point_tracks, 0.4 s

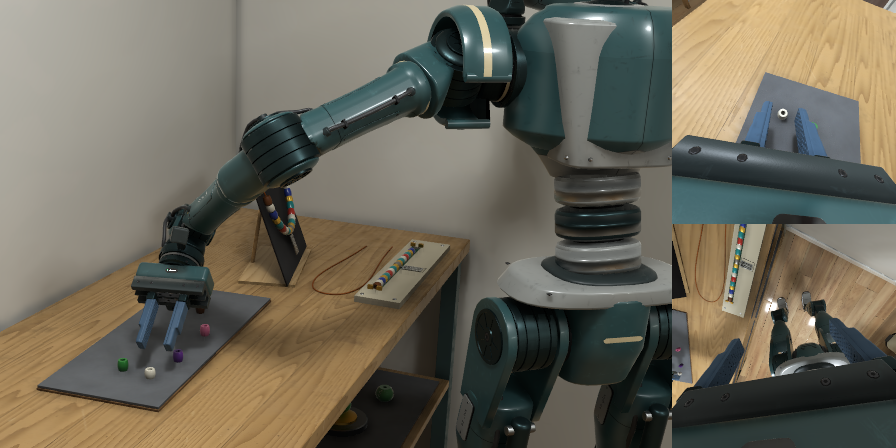R 290 -218 1626, -4 96 28, 97 -4 24, 110. L -261 168 1319, -15 78 -60, -98 -7 16, 31. Base. Camera 601, 4 -96 -28
0: (502.7, 32.9, 1.592)
1: (462.9, 101.2, 1.610)
2: (530.2, 101.0, 1.641)
10: (176.6, 271.5, 1.391)
11: (138.7, 337.4, 1.323)
12: (171.9, 340.4, 1.315)
base: (0.000, 0.000, 0.000)

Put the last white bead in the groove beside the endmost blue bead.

0: (502.8, 33.0, 1.592)
1: (463.0, 101.3, 1.610)
2: (530.3, 101.1, 1.641)
10: (174.4, 274.9, 1.388)
11: (135.5, 339.9, 1.318)
12: (168.8, 343.2, 1.310)
